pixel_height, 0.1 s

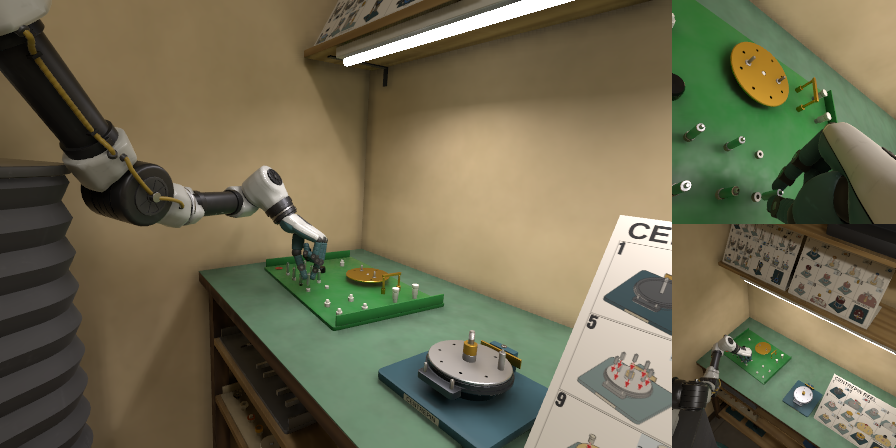R -52 273 817, 1 98 -20, 100 0 6, 0, tips 15 38 125, 17 56 126, 7 44 65, -10 41 58, -22 40 53. Base. Camera 323, 1 19 98, 100 -4 0

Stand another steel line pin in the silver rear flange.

R316269070500505500500t501509497i501490497m500500500r500500499l500500500 B500500500
